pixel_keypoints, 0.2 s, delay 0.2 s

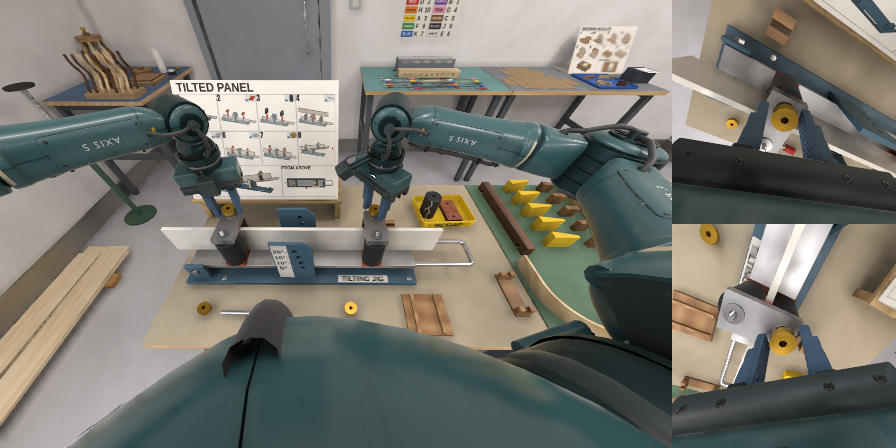R 89 -34 518, 0 65 76, -61 -60 51, 37. L -250 -34 520, 0 66 76, 97 -19 17, 37. Base. Head -15 49. Camera 548, 0 -66 -75

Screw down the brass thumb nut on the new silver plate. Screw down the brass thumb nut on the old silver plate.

R546411499549476530525477469 L370411501400464524384489476 B500500500
